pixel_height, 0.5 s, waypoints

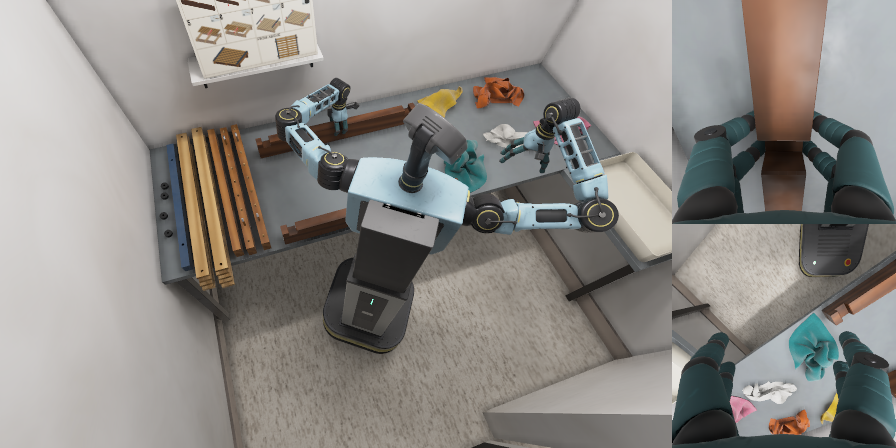R 652 930 747, 0 100 0, -95 0 31, 112, tips 19 -66 131, 19 66 131, -19 66 131, -19 -66 131. L 31 1185 1124, 0 100 0, 31 0 -95, 31, tips 19 24 130, 19 -24 130, -19 -24 131, -19 24 131. Base. Camera 1245, 2 88 47, 100 -2 0

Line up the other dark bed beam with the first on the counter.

R523160315500500500500i500500500 L337129053500500500495t500501500i500499500m500499500r500501500 B500500500
